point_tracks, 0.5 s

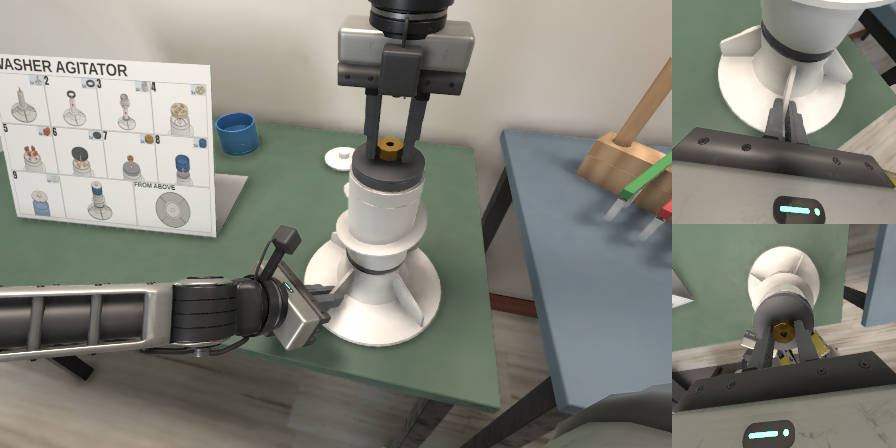R 60 -86 369, 0 70 71, 98 14 -13, 29. L -7 109 496, 60 11 79, 62 57 -55, 6. Base. Head -22 46. Camera 470, 0 -70 -72
0: (405.4, 24.5, 0.283)
1: (367.0, 143.8, 0.372)
2: (411.0, 148.5, 0.365)
10: (269.9, 302.1, 0.401)
11: (335.9, 301.5, 0.489)
12: (325.5, 289.7, 0.503)
base: (0.000, 0.000, 0.000)
head: (-0.380, 0.800)

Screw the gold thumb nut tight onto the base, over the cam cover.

0: (404.5, 23.9, 0.284)
1: (382.0, 135.0, 0.385)
2: (395.8, 156.2, 0.355)
10: (270.5, 302.6, 0.401)
11: (337.0, 302.4, 0.488)
12: (326.1, 289.8, 0.503)
